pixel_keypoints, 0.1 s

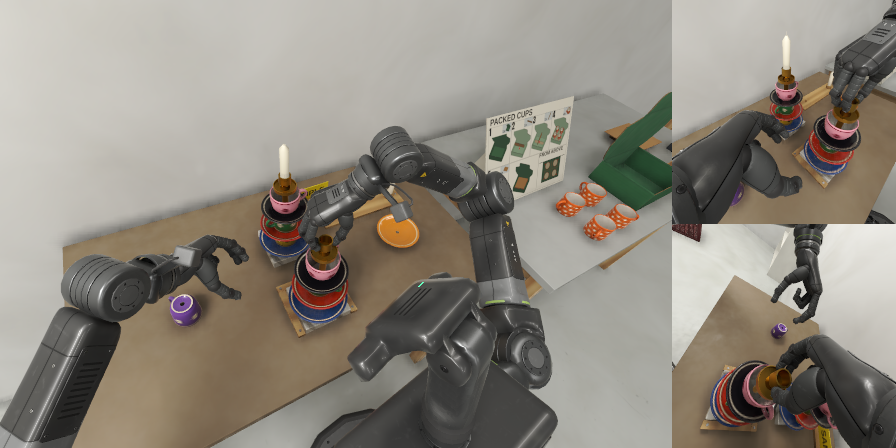R -19 35 654, -10 65 76, -97 10 -21, 23, tips 15 28 124, 24 66 125, 6 66 125, -9 40 63, -21 40 57. L -180 93 600, 49 52 70, 9 77 -64, 60, tips 15 -9 124, 24 -84 126, 7 -84 125, -10 -41 66, -21 -39 59. Base. Camera 786, 10 -64 -76

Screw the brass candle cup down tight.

R495462499496525495482524505t500510498i500497499m500496499r500500498l500500498 L348527500t500501500i500501500m500500500r500500500l501501499 B500500500
